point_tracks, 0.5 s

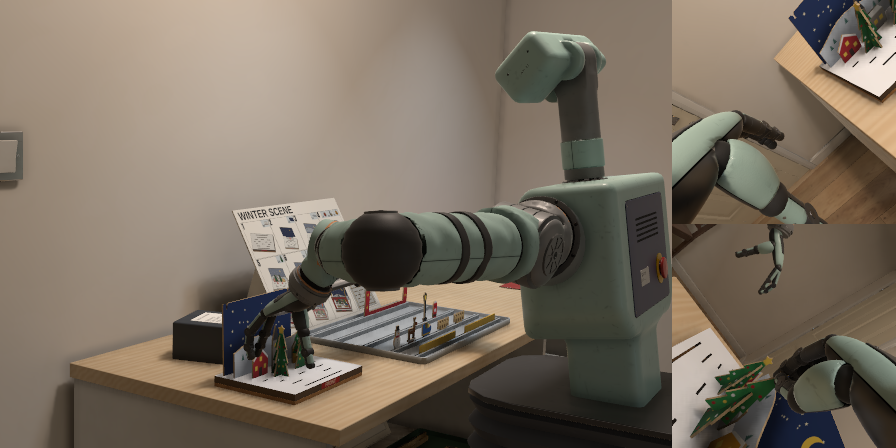R -56 163 1758, -43 89 -14, -44 -34 -83, 0, tips 18 53 96, 19 63 106, 4 61 105. L -81 200 1429, -3 99 12, 86 9 -51, 81, tips 13 10 103, 18 -89 104, 3 -90 105. Base. Camera 508, 4 -99 -13
0: (332.2, 253.1, 1.775)
1: (307.1, 312.7, 1.766)
2: (302.0, 309.9, 1.749)
3: (0.018, 0.053, 0.096)
4: (0.019, 0.063, 0.106)
5: (0.004, 0.061, 0.105)
10: (283.2, 277.2, 1.414)
11: (309.3, 361.3, 1.404)
12: (253.8, 350.4, 1.455)
13: (0.013, 0.010, 0.103)
14: (0.018, -0.089, 0.104)
15: (0.003, -0.090, 0.105)
base: (0.000, 0.000, 0.000)

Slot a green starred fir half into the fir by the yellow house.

0: (331.2, 264.7, 1.777)
1: (306.1, 324.3, 1.769)
2: (301.1, 321.6, 1.752)
3: (0.018, 0.053, 0.095)
4: (0.018, 0.061, 0.106)
10: (283.2, 277.2, 1.415)
11: (309.3, 361.3, 1.404)
12: (253.8, 350.4, 1.455)
